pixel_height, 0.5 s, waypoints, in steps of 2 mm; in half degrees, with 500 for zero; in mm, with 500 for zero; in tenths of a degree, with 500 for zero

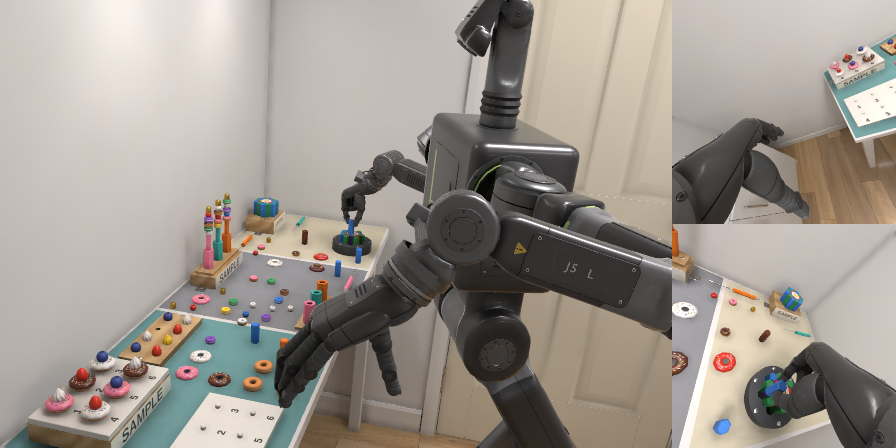R 89 600 1726, 0 100 0, -73 0 68, 5, tips 15 33 124, 16 59 126, 7 45 63, -10 43 56, -22 42 51. L 32 390 575, 0 100 0, 100 0 8, 96, tips 15 12 123, 21 -106 124, 4 -106 125, -13 -107 122, -28 -104 102. Base. Camera 1503, 2 33 94, 100 -7 0

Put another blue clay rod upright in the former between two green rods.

R350222447498502500495t501508498i502492497r500500500l500500500 L340384556 B500500500
